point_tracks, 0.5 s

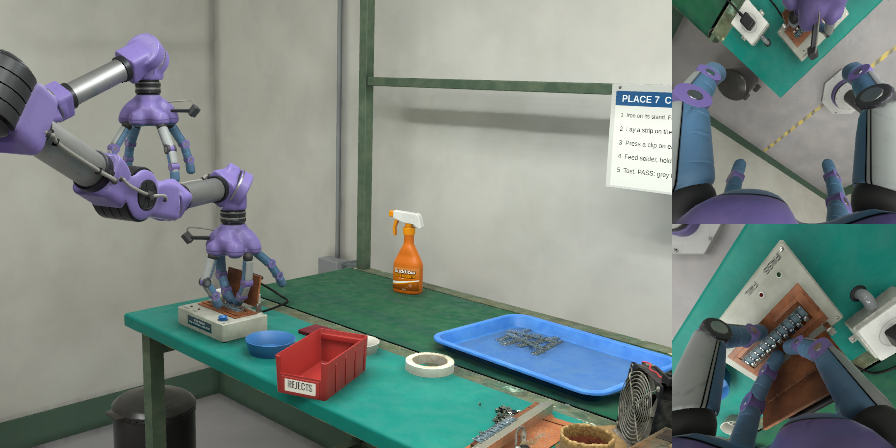R -239 174 2019, -1 98 19, 75 -12 65, 165, tips 0 -45 179, 12 0 179, 0 140 161, -12 0 179. L -441 -126 2038, -1 98 19, 66 15 -73, 195, tips 0 110 179, 110 0 179, 0 -110 179, -110 0 179. Camera 616, 1 -98 -19
0: (232.5, 247.2, 1.996)
1: (199.7, 304.1, 1.959)
2: (264.9, 290.4, 2.079)
3: (0.000, -0.045, 0.179)
4: (0.012, 0.000, 0.179)
5: (0.000, 0.140, 0.161)
6: (-0.012, 0.000, 0.179)
10: (147.9, 119.2, 2.016)
11: (173.3, 174.7, 1.959)
12: (127.4, 165.6, 2.117)
13: (0.000, 0.110, 0.179)
14: (0.110, 0.000, 0.179)
15: (0.000, -0.110, 0.179)
16: (-0.110, 0.000, 0.179)

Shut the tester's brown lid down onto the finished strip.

0: (232.5, 247.2, 1.996)
1: (199.6, 304.1, 1.959)
2: (265.0, 290.4, 2.079)
5: (0.000, 0.141, 0.161)
6: (-0.012, 0.001, 0.179)
